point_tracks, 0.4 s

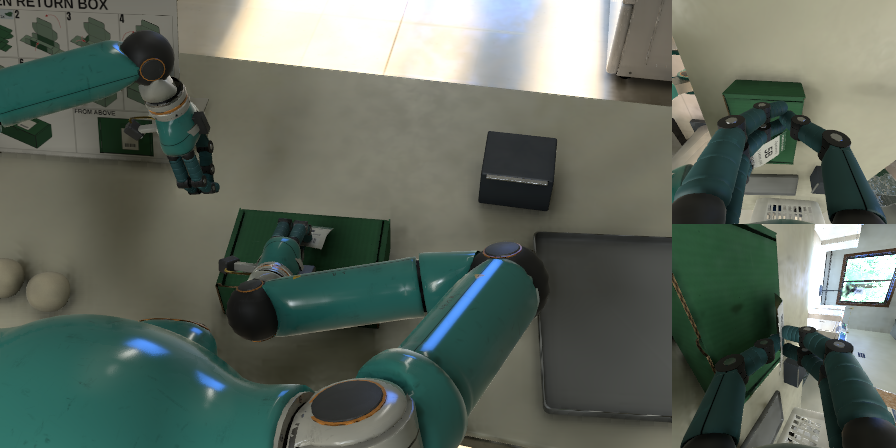R -55 25 1206, 18 -34 92, 2 -94 -35, 0, tips 0 -8 147, 12 5 144, -12 4 145. L -198 -64 1254, 23 67 71, 16 -74 65, 0, tips 0 4 144, 12 -4 146, -12 -4 146. Base. Camera 1061, -6 -66 -75
0: (278.0, 272.2, 1.095)
1: (297.6, 246.0, 1.209)
2: (297.6, 233.4, 1.202)
3: (0.000, -0.008, 0.147)
4: (0.012, 0.005, 0.144)
5: (-0.012, 0.004, 0.145)
10: (177.3, 122.0, 1.169)
11: (207.6, 176.7, 1.260)
12: (204.1, 186.0, 1.247)
13: (0.000, 0.004, 0.144)
14: (0.012, -0.004, 0.146)
15: (-0.012, -0.004, 0.146)
base: (0.000, 0.000, 0.000)

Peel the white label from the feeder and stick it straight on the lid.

0: (280.2, 272.4, 1.108)
1: (298.8, 246.4, 1.223)
2: (298.7, 233.9, 1.216)
3: (0.000, 0.002, 0.142)
4: (0.012, -0.003, 0.141)
5: (-0.012, -0.006, 0.141)
10: (177.4, 122.1, 1.169)
11: (207.7, 176.8, 1.261)
12: (204.3, 186.1, 1.248)
13: (0.000, 0.003, 0.143)
14: (0.012, -0.003, 0.145)
15: (-0.012, -0.003, 0.146)
